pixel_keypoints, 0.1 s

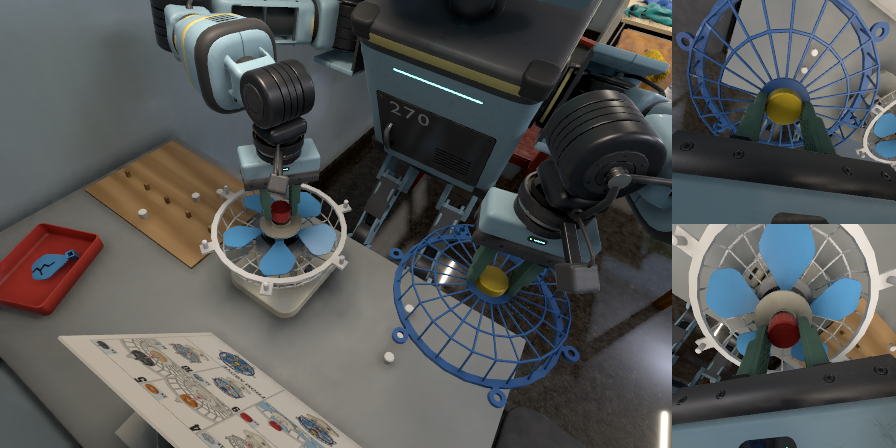R -93 -25 605, -10 66 75, -94 18 -28, 33. L 201 69 463, -10 65 75, -94 -32 15, 38. Base. Camera 644, 10 -66 -75

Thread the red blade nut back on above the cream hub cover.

R442393506450478497438480513 L705486499648575493663583506
